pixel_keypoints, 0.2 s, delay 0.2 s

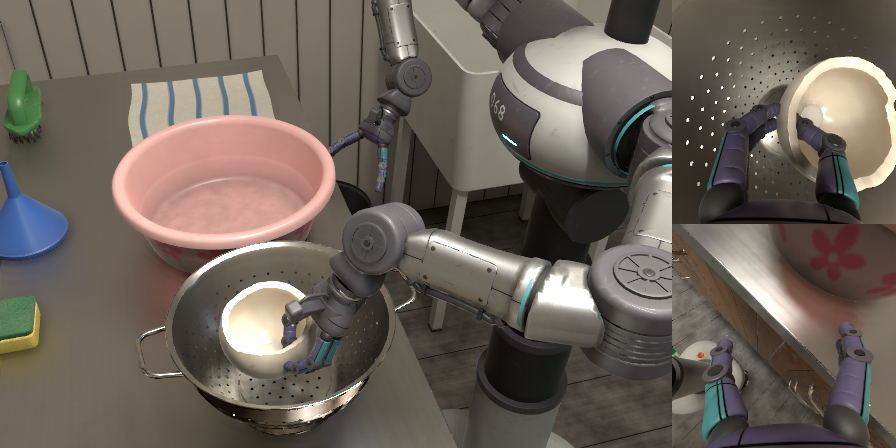R 27 -84 1122, -52 86 -4, -85 -50 18, 83, tips 0 -50 96, 8 49 97, -8 49 97. L -45 138 731, -53 73 44, -54 -68 49, 3, tips 0 7 95, 8 -7 96, -8 -8 96. Camera 665, 1 -78 -63

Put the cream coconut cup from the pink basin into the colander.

R554324500 L518604522452710519460730522t500476483i500519488m500524485
